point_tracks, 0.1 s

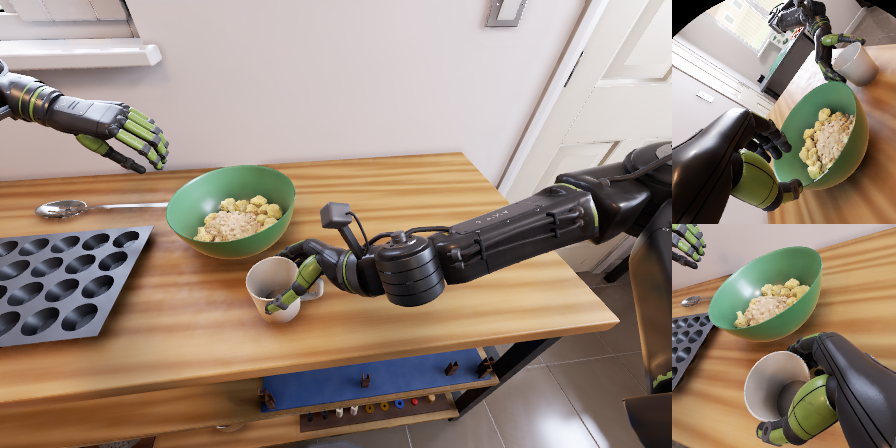R -95 96 434, -80 56 23, -12 -52 85, 82, tips 16 2 124, 21 98 125, 4 99 125, -13 98 121, -28 92 108. L -344 -108 500, 36 52 77, -93 16 33, 33, tips 15 -23 125, 21 -71 125, 4 -70 125, -13 -71 122, -28 -73 109. Base. Head -7 43. Camera 435, 0 -73 -68
0: (335.7, 242.6, 0.407)
1: (272.7, 308.6, 0.391)
2: (277.1, 262.9, 0.477)
3: (0.016, 0.002, 0.124)
4: (0.021, 0.098, 0.125)
5: (0.004, 0.099, 0.125)
6: (-0.013, 0.098, 0.121)
7: (-0.028, 0.092, 0.108)
10: (74.3, 108.0, 0.407)
11: (136.4, 166.9, 0.508)
12: (156.8, 160.3, 0.491)
13: (0.015, -0.023, 0.125)
14: (0.021, -0.071, 0.125)
15: (0.004, -0.070, 0.125)
16: (-0.013, -0.071, 0.122)
17: (-0.028, -0.073, 0.109)
base: (0.000, 0.000, 0.000)
head: (-0.121, 0.750)

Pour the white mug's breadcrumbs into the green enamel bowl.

0: (339.1, 239.6, 0.405)
1: (275.7, 309.8, 0.383)
2: (280.0, 257.8, 0.482)
3: (0.016, -0.013, 0.123)
4: (0.021, 0.103, 0.125)
5: (0.004, 0.107, 0.125)
6: (-0.013, 0.105, 0.121)
7: (-0.028, 0.104, 0.103)
10: (74.4, 108.0, 0.407)
11: (136.6, 166.9, 0.508)
12: (156.8, 160.4, 0.491)
13: (0.015, -0.023, 0.124)
15: (0.004, -0.070, 0.126)
